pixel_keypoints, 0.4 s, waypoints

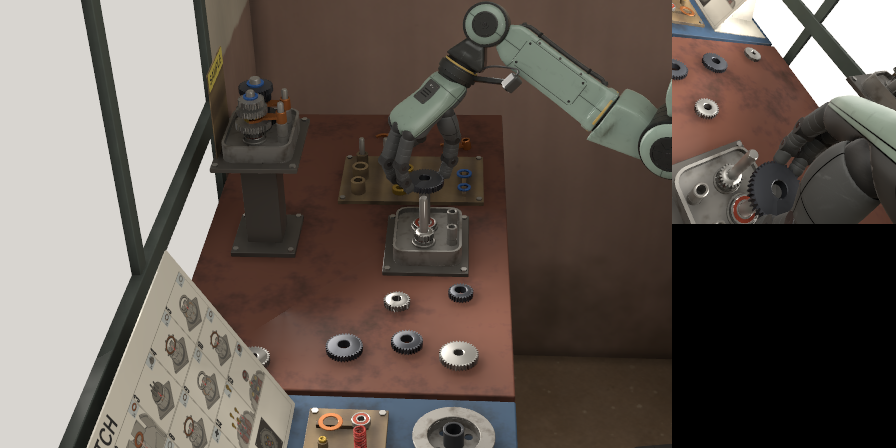R 145 -80 1834, 5 83 55, -91 26 -32, 53, tips 20 19 149, 31 91 150, 8 91 150, -14 51 67. Base. Camera 1079, -5 -83 -55

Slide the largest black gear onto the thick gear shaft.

R586371516602458514571472516t501516498i499492499m500492498r500500500 B500500500
